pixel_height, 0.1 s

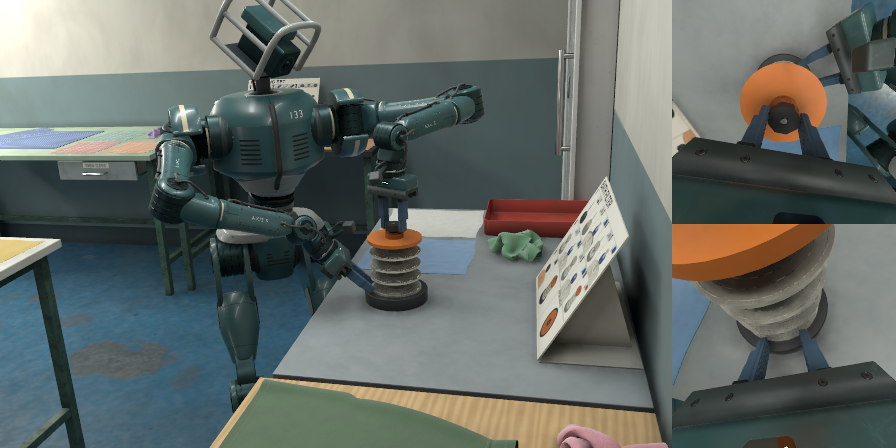R 33 666 1578, 71 71 4, 6 0 -100, 42. L 102 524 1582, 0 100 0, -75 0 67, 40. Base. Camera 712, -2 31 95, 100 6 0

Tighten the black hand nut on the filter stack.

R367285039500500501500 L392224187499520501490
